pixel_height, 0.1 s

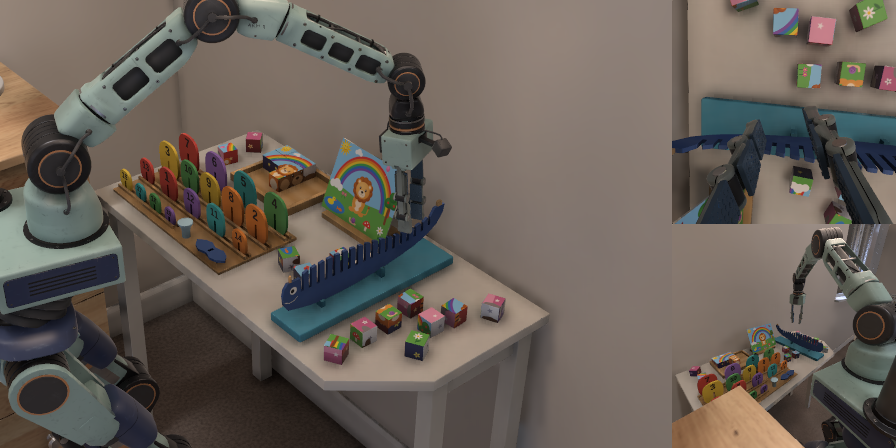R 154 1126 1729, 9 100 -4, -49 0 -87, 40. Base. Camera 1312, 1 55 83, 100 -1 0

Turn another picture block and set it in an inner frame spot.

R433242151499517498500
